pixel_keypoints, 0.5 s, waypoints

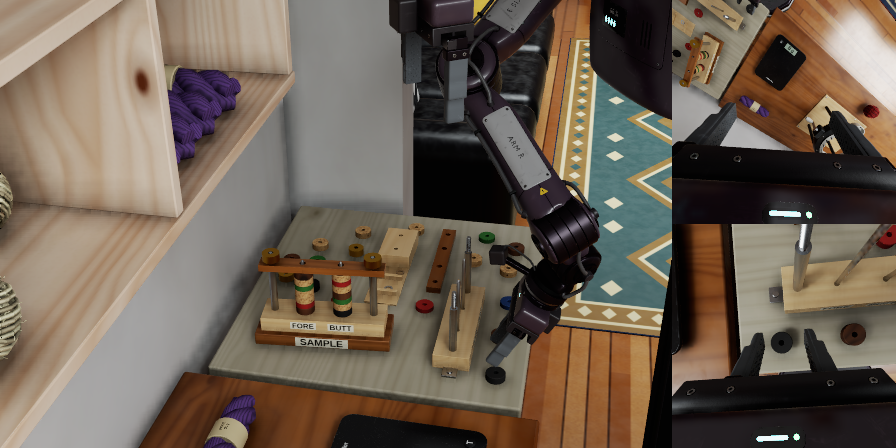R 254 194 1541, -43 71 56, 25 -50 83, 46. L 108 -149 1095, 4 86 51, 31 47 -83, 110. Base. Camera 1014, -4 -86 -50

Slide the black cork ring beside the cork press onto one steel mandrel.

R703615499658709499662671499 L595146501618333500573271500 B500500500
